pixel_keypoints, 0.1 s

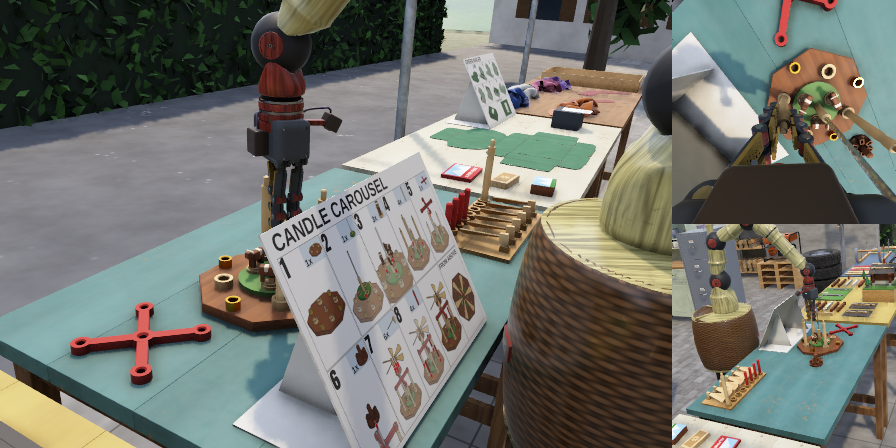R -85 12 882, -4 93 37, -49 -34 80, 15. Base. Camera 500, 5 -93 -38

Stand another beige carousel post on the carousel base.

R445398500451520494438502507 B500500500
